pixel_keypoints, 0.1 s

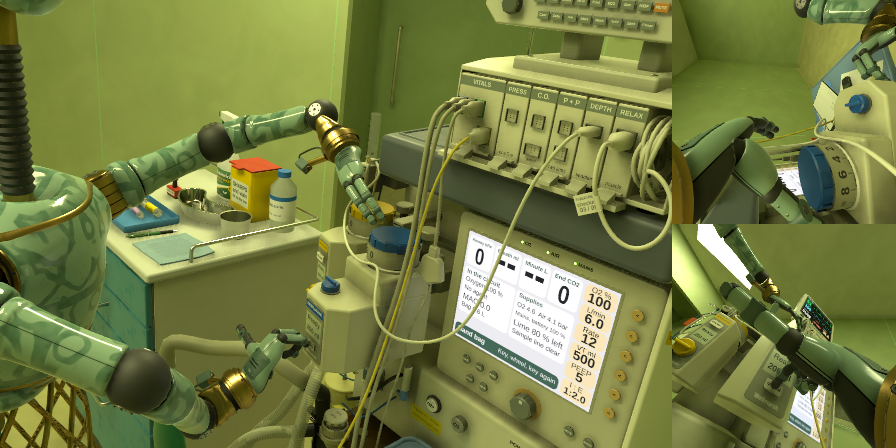R -46 192 975, 74 2 67, 33 -88 -34, 8, tips 104 15 35, 17 38 101, 4 34 54. L 63 -17 983, 57 81 15, 2 -20 98, 81, tips 13 22 97, 18 -100 97, 3 -101 99. Camera 1571, 8 -93 -36

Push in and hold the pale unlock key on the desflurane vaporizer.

R412691503472691503478666502t500500500i499509503m500500500 L496392499537476499539493499t500500500i500500500m500500500
